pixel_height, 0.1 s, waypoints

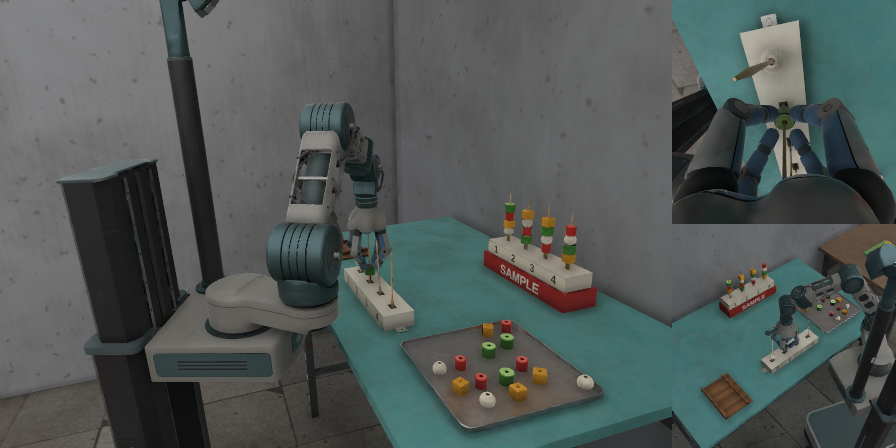R 62 473 1172, 0 100 0, 78 0 -63, 29, tips 0 -23 157, 24 0 157, 0 25 157, -23 0 157. Base. Camera 574, -2 29 96, 100 6 0

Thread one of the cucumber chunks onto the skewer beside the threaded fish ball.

R368256114500500500502t500499500i501500500m500502500r499500500
